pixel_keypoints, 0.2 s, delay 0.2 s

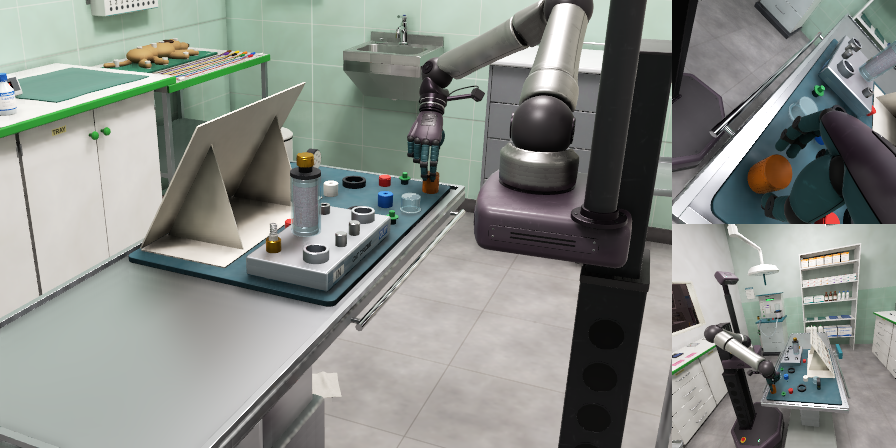R 222 -123 1847, 0 93 37, -28 36 -89, 47, tips 15 16 124, 24 78 125, 6 78 125, -10 40 66, -22 39 59. Base. Camera 635, 0 -93 -37

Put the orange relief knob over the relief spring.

R596348501596417499591429503t500505500i500496500m500490500r500500499l500500499 B500500500
